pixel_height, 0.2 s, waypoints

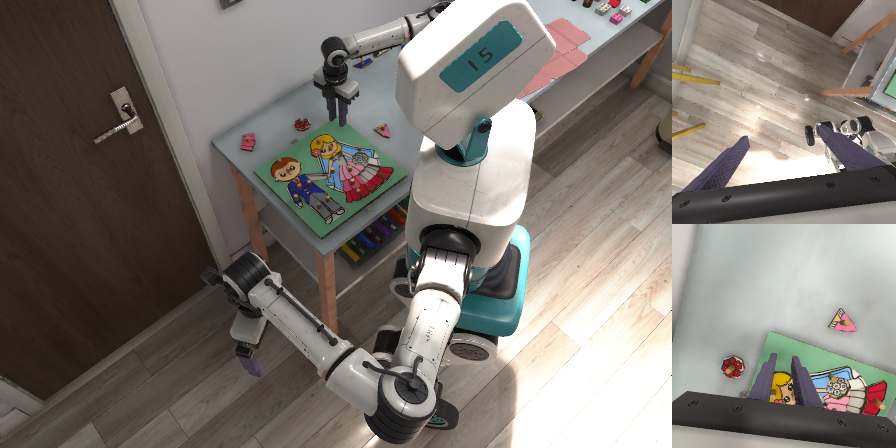R -21 1247 1189, 2 100 2, 79 0 -62, 27. L -156 1038 410, 0 100 0, 28 0 96, 128. Base. Camera 1304, -2 84 54, 100 2 0

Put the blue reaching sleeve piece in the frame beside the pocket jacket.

R342103057504483498500 B500500500
